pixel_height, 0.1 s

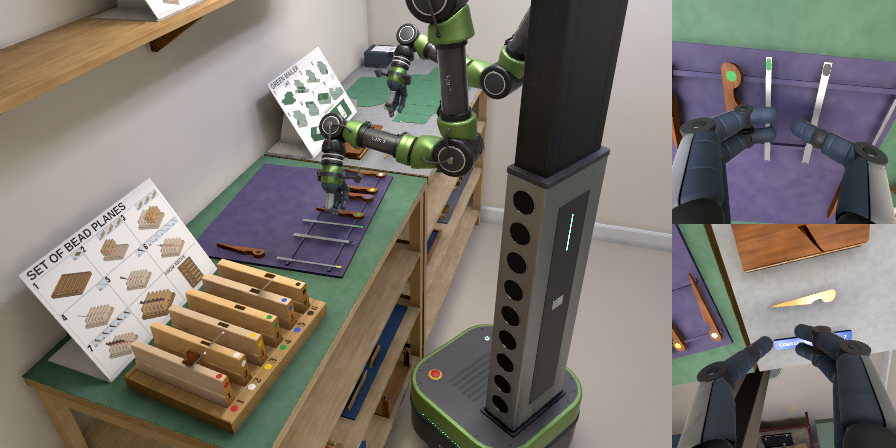R 136 799 1863, -11 99 6, 49 0 87, 24, tips 0 -21 145, 12 20 146, -12 20 146. L -62 894 1399, 5 100 1, -33 2 -94, 13, tips 0 16 129, 12 -15 131, -12 -14 131. Base. Camera 972, -4 55 83, 100 8 0

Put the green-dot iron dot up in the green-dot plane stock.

R393109173500500500501t500500500i500500500m500500500 L342216045503499505499t500500500i500500500m500500500 B500500500
